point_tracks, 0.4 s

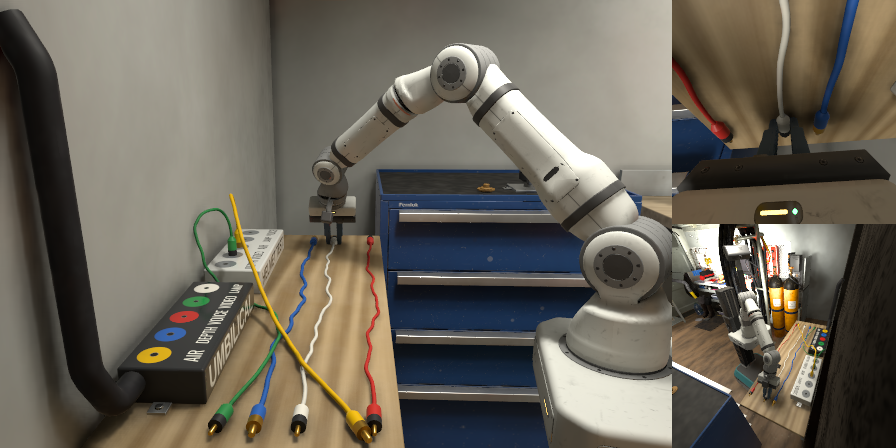R -5 37 1312, 3 75 66, -100 -1 5, 16. Camera 379, 0 -97 -25
0: (331.4, 200.6, 1.233)
1: (340.0, 237.7, 1.311)
2: (325.9, 237.6, 1.313)

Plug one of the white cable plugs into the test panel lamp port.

0: (331.3, 195.4, 1.232)
1: (336.5, 233.7, 1.308)
2: (328.5, 233.5, 1.309)
